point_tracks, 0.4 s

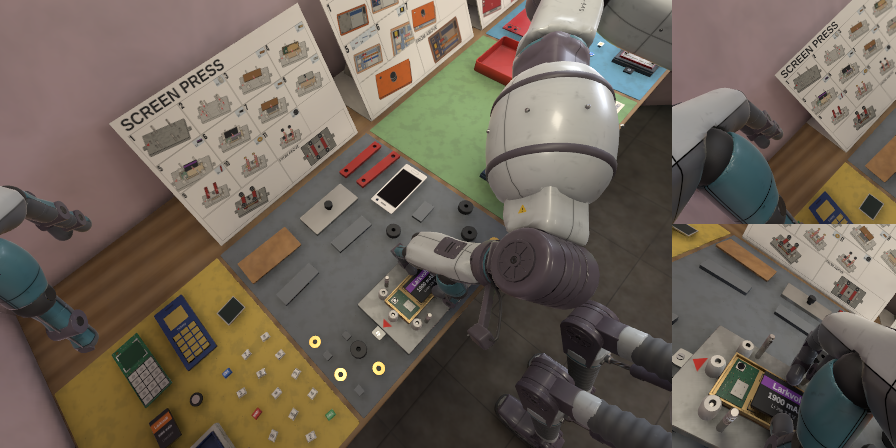R 162 104 632, 9 49 87, -69 -60 41, 22, tips 25 29 133, 25 87 135, 9 55 79. L -280 55 371, 10 47 88, 43 77 -47, 119, tips 21 14 152, 30 -130 154, 6 -130 154. Camera 648, -10 -47 -88
0: (434.3, 252.9, 0.528)
1: (433.1, 287.8, 0.624)
2: (414.8, 272.5, 0.641)
3: (0.025, 0.029, 0.133)
4: (0.025, 0.087, 0.135)
5: (0.009, 0.055, 0.079)
10: (-45.0, 220.8, 0.266)
11: (79.7, 334.1, 0.338)
12: (69.2, 224.2, 0.403)
13: (0.021, 0.014, 0.152)
14: (0.030, -0.130, 0.154)
15: (0.006, -0.130, 0.154)

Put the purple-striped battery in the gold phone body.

0: (433.4, 255.0, 0.535)
1: (429.0, 286.3, 0.633)
2: (417.6, 276.7, 0.644)
3: (0.025, 0.034, 0.131)
4: (0.026, 0.081, 0.133)
10: (-45.2, 221.2, 0.266)
11: (79.5, 334.3, 0.338)
12: (69.0, 224.4, 0.403)
13: (0.021, 0.013, 0.152)
